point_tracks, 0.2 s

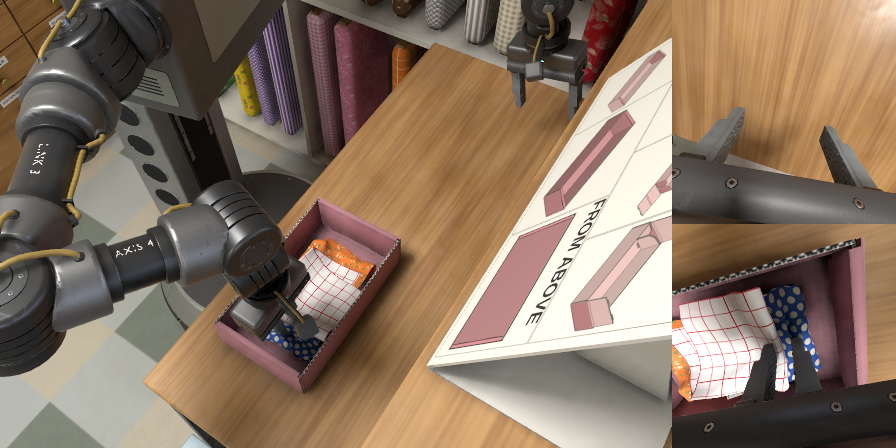R -75 143 928, 13 49 86, -57 75 -34, 18. L 350 -199 1040, 25 63 73, -78 -32 54, 80. Base. Camera 887, -8 -56 -83
0: (266.2, 286.8, 0.825)
1: (291.7, 309.3, 0.935)
2: (276.6, 329.6, 0.922)
10: (545.1, 42.5, 0.952)
11: (517.1, 97.0, 1.067)
12: (575.0, 110.0, 1.013)
base: (0.000, 0.000, 0.000)

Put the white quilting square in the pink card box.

0: (265.2, 283.5, 0.818)
1: (290.5, 307.4, 0.928)
2: (273.9, 329.2, 0.913)
10: (545.0, 42.4, 0.953)
11: (517.2, 97.0, 1.068)
12: (575.1, 109.8, 1.013)
